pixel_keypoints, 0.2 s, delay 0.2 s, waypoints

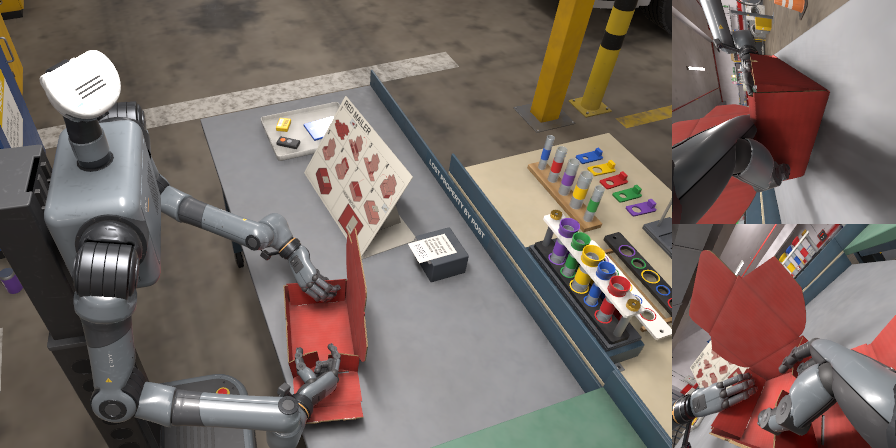R -48 313 1493, -20 -59 78, 98 -6 20, 39, tips 25 8 124, 27 84 125, 6 44 74, -13 41 65. L -20 171 1669, 77 40 51, -12 -68 72, 10, tips 13 -45 121, 26 -73 124, 6 -70 124, -15 -69 120. Base. Camera 1353, 0 -70 -71

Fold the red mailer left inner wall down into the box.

R489756503466698502493693503t492498500i501504500m500500500r500500499 L458578508493599504493607509t509470483i499515497m500509497r500500500
